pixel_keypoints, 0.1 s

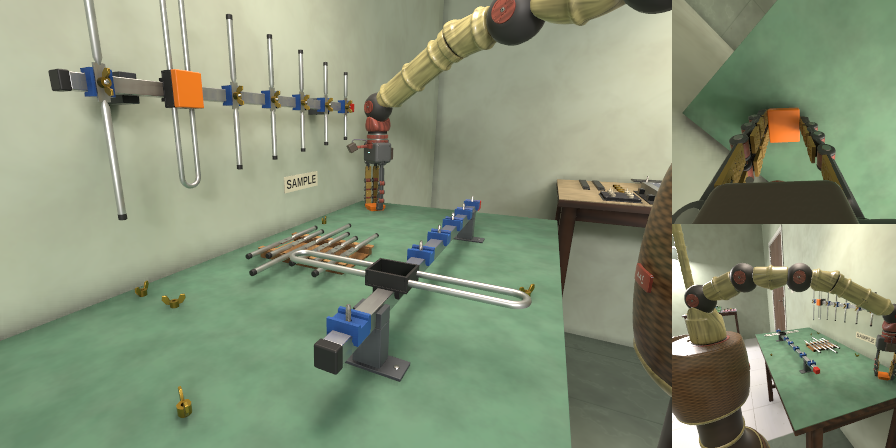R 123 -70 1125, 0 97 26, 33 24 -91, 44. Base. Camera 246, 0 -97 -26

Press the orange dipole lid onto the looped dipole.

R539407500535463495542468505 B500500500
